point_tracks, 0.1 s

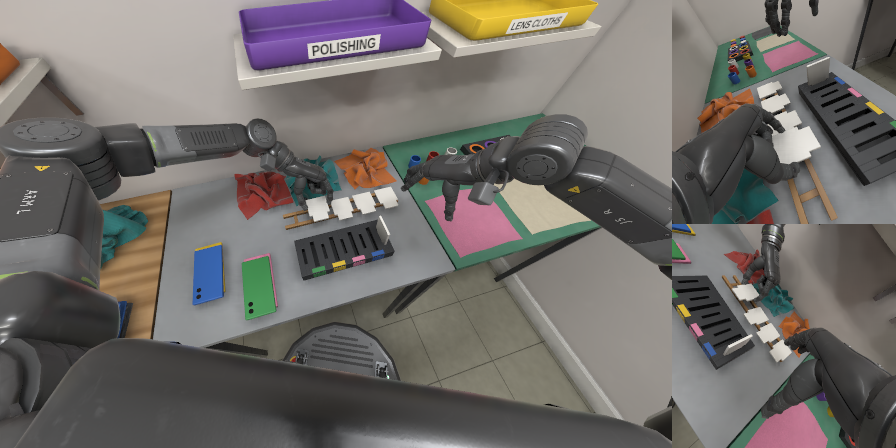R 205 -53 506, 1 53 85, -66 -63 40, 96, tips 15 -12 123, 21 106 124, 4 106 125, -13 107 122, -28 104 102. L -53 -58 633, 13 80 59, -97 23 -11, 34, tips 15 -13 124, 14 -80 125, 6 -44 64, -10 -41 57, -21 -40 52. Base. Head 8 54. Camera 556, -1 -53 -85
0: (447.8, 158.3, 0.404)
1: (448.1, 215.2, 0.482)
2: (405.5, 185.0, 0.529)
3: (0.015, -0.012, 0.123)
4: (0.021, 0.106, 0.124)
5: (0.004, 0.106, 0.125)
6: (-0.013, 0.107, 0.122)
7: (-0.028, 0.104, 0.102)
10: (307.6, 161.7, 0.562)
11: (306.8, 204.6, 0.630)
12: (325.4, 200.3, 0.636)
13: (0.015, -0.013, 0.124)
14: (0.014, -0.080, 0.125)
15: (0.006, -0.044, 0.064)
16: (-0.010, -0.041, 0.057)
17: (-0.021, -0.040, 0.052)
base: (0.000, 0.000, 0.000)
head: (0.139, 0.943)

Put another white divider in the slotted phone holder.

0: (447.8, 158.3, 0.404)
1: (448.1, 215.2, 0.483)
2: (405.5, 185.0, 0.529)
10: (308.0, 161.1, 0.543)
11: (310.8, 202.8, 0.620)
12: (324.6, 199.9, 0.621)
13: (0.017, -0.036, 0.120)
14: (0.017, -0.058, 0.121)
15: (0.006, -0.045, 0.063)
16: (-0.010, -0.041, 0.056)
head: (0.139, 0.942)
